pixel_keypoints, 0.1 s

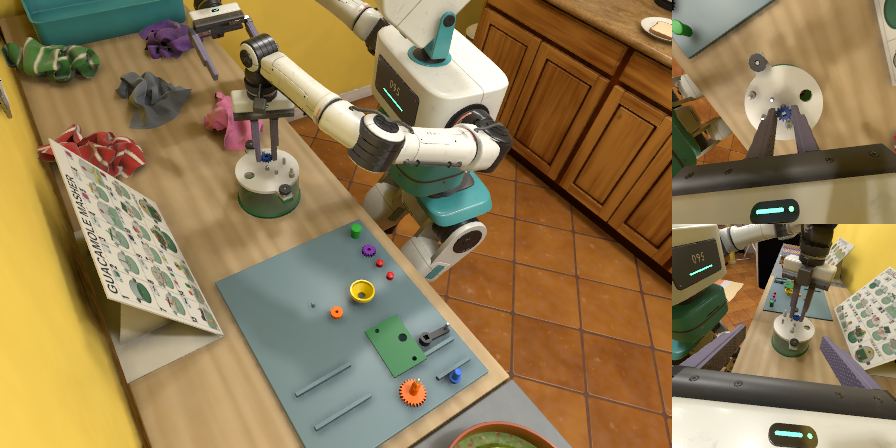R -234 -388 1187, 46 87 -16, -84 38 -39, 128. L -164 -164 1133, -6 66 75, -98 12 -18, 25. Base. Camera 893, 6 -66 -75

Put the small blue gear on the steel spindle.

R384206500 L427338507425400509434400505 B500500500
